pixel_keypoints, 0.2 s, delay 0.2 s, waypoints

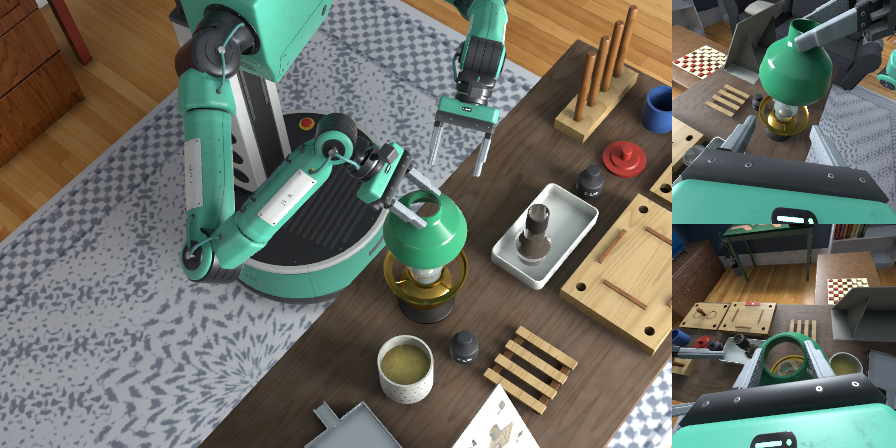R 160 -30 1599, 77 56 30, -41 80 -43, 59. L 228 -115 1716, -23 96 13, -93 -26 25, 80. Base. Camera 1738, -10 -51 -85

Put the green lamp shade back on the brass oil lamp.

R538434526595468524581513527 L636314500595394501645414501 B500500500
